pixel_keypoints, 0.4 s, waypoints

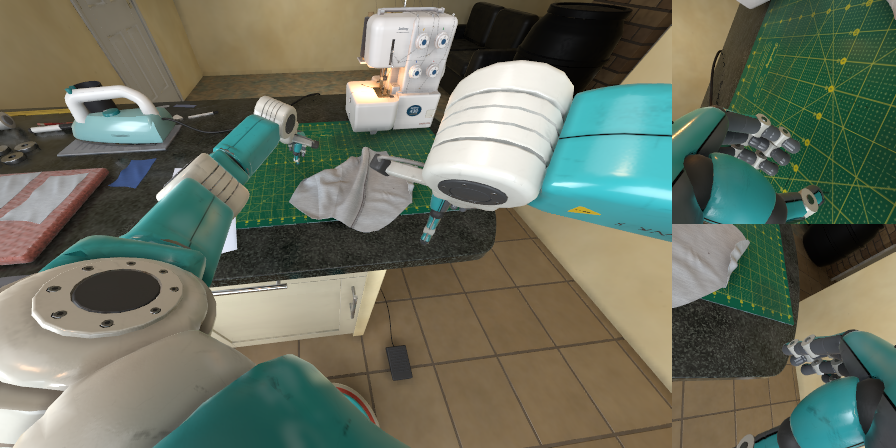R 129 -7 282, 0 64 77, 62 -60 50, 63, tips 10 -8 81, 14 69 82, 3 70 83, -8 70 80, -19 69 68. L -92 -170 572, -5 60 80, -19 78 -59, 23, tips 9 -15 82, 14 -47 83, 3 -47 83, -8 -47 81, -18 -48 72. Camera 1273, 0 -64 -77

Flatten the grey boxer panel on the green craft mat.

R650350498587521499613463499 L465329491466411481469390500t501508500i500492500m500492500r500492500l500493500
